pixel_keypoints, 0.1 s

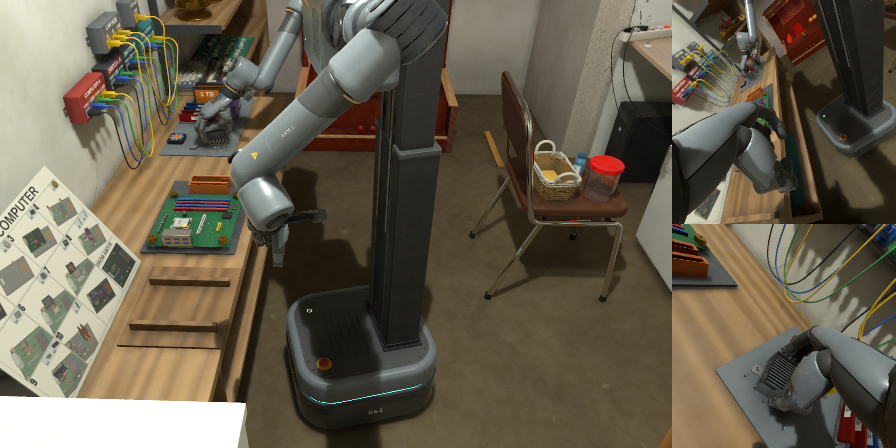R -375 -274 1769, -2 80 59, -95 18 -26, 49, tips 15 14 124, 27 80 125, 6 80 124, -13 40 60. L -118 59 1119, 0 80 60, 22 58 -78, 16, tips 17 -24 108, 26 -69 109, 6 -44 75, -13 -40 66. Base. Camera 872, 0 -80 -60

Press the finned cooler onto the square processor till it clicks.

R375309495388361495371365497t506546484i498474494m500476492r500500499 L436468500441553498439533502t500500500i500500500m500500500r500500500 B500500500
